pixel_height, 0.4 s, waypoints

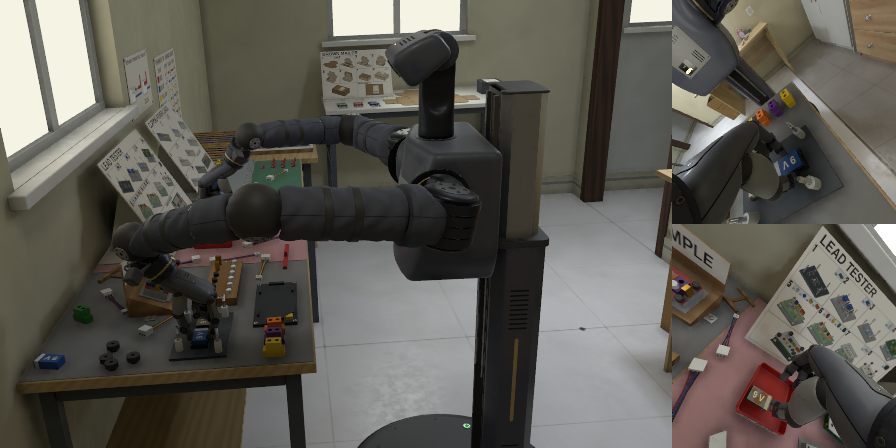R -343 562 1644, 0 100 0, -100 0 -1, 18, tips 15 24 124, 16 70 126, 7 44 74, -10 40 66, -21 39 60. L -290 633 1116, 0 100 1, -100 0 -8, 11, tips 15 -29 124, 15 -65 125, 7 -45 63, -10 -43 56, -22 -42 51. Base. Camera 659, -1 35 94, 100 4 0

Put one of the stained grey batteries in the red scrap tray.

R212196149500499500503t500498500i499502500m500500500r500500500l500500500 L199333026500500500503t500502500i500498500m500500500r500501500l501501500 B500500500
